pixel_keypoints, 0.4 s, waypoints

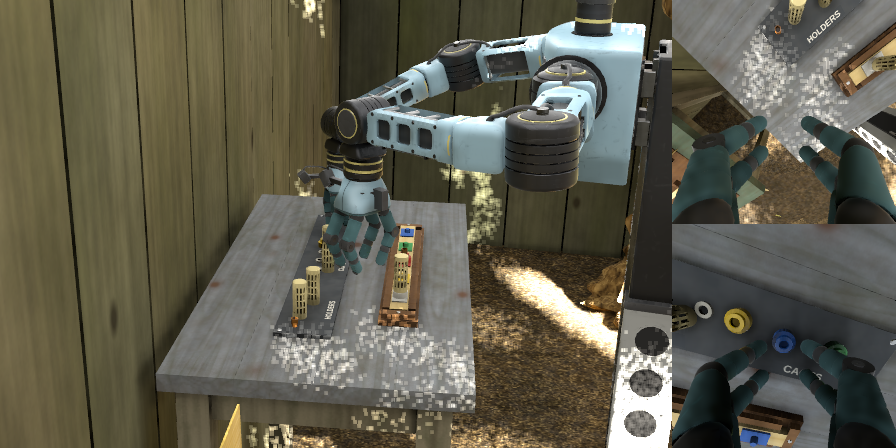R 9 1 2006, -1 94 35, -20 -34 92, 34, tips 19 -25 131, 19 25 131, -19 25 131, -19 -25 131. L 39 53 1459, -1 94 35, 74 -23 64, 34, tips 19 25 131, 19 -25 131, -19 -25 131, -19 25 131. Base. Camera 734, 1 -94 -35

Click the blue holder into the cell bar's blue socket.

R504429503505514504501502501t500500500i500500500m500500500r500500500 L525440500535543499512554501t500500500i500500500m500500500r500500500 B500500500
